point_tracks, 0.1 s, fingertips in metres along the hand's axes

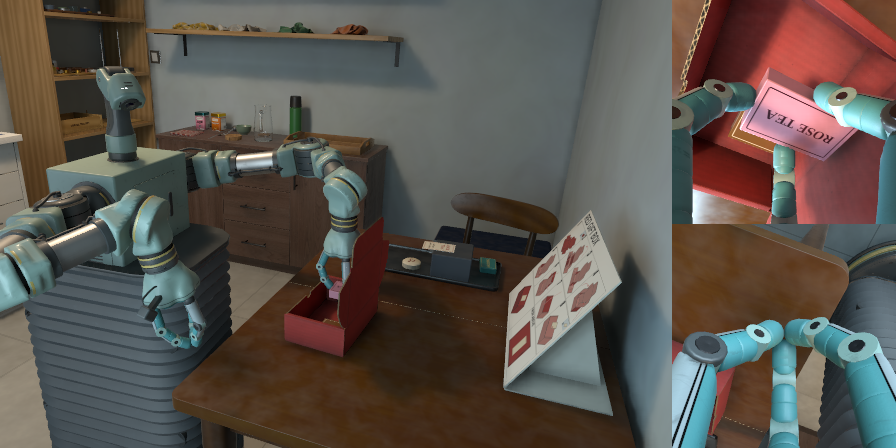R -256 202 876, 22 89 40, -81 -6 58, 3, tips 0 -9 146, 8 4 147, -8 5 146. L 16 146 1156, -2 92 38, 80 -22 56, 49, tips 0 32 146, 26 -15 146, -31 -18 146. Base. Camera 620, 4 -94 -34
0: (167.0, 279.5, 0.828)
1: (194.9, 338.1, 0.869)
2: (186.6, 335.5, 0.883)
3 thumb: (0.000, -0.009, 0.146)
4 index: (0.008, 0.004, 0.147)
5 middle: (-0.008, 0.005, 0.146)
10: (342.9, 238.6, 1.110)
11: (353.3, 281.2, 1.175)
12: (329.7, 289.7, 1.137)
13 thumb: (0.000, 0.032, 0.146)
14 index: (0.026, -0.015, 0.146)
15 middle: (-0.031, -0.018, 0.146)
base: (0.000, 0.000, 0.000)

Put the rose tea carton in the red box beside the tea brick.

0: (167.1, 279.9, 0.828)
1: (195.0, 338.5, 0.869)
2: (186.7, 335.9, 0.882)
4 index: (0.008, 0.005, 0.146)
5 middle: (-0.009, 0.005, 0.147)
10: (342.3, 259.0, 1.120)
11: (351.8, 298.6, 1.187)
12: (333.6, 306.9, 1.158)
13 thumb: (0.000, 0.024, 0.144)
14 index: (0.022, -0.013, 0.144)
15 middle: (-0.022, -0.008, 0.143)
